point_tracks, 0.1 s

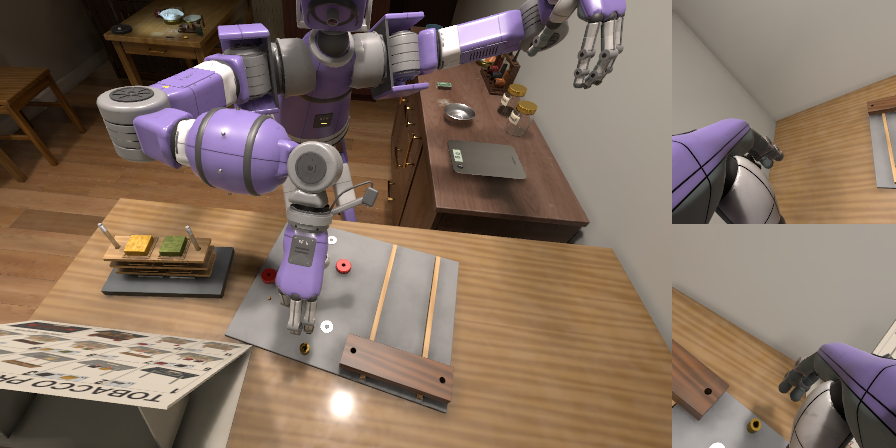R -41 126 525, -4 64 77, -20 75 -63, 72, tips 15 3 124, 24 91 125, 7 90 125, -10 40 66. L 373 -270 539, -4 64 76, -30 -74 61, 96, tips 15 12 123, 21 -106 124, 4 -106 125, -13 -107 122. Base. Camera 1438, 4 -64 -76
0: (307.9, 259.6, 0.433)
1: (316.5, 275.8, 0.554)
2: (302.2, 326.7, 0.496)
3: (0.015, 0.003, 0.124)
4: (0.024, 0.091, 0.125)
5: (0.007, 0.090, 0.125)
6: (-0.010, 0.040, 0.066)
10: (605.0, -25.4, 0.448)
11: (533.2, 48.7, 0.575)
12: (582.6, 78.8, 0.504)
13: (0.015, 0.012, 0.123)
14: (0.021, -0.106, 0.124)
15: (0.004, -0.106, 0.125)
16: (-0.013, -0.107, 0.122)
base: (0.000, 0.000, 0.000)

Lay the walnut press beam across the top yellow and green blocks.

0: (340.6, 279.1, 0.433)
1: (342.9, 291.9, 0.554)
2: (329.9, 344.1, 0.495)
10: (605.0, -25.4, 0.448)
11: (533.1, 48.7, 0.575)
12: (582.5, 78.8, 0.504)
